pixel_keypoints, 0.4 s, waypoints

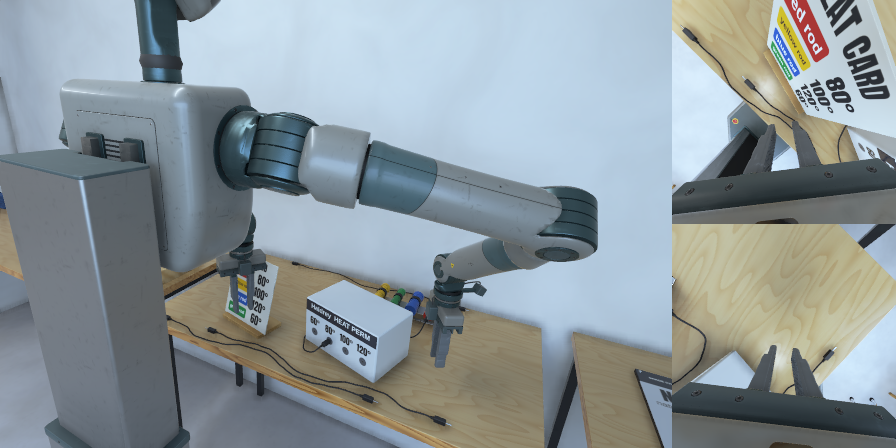R 264 347 991, -4 94 34, 4 34 -94, 28. L -272 241 1116, -5 94 34, 87 -12 47, 30. Base. Camera 739, 5 -94 -33

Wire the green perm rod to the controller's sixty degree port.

R612690394606743398603763398 L376573542384619550369632529 B500500500
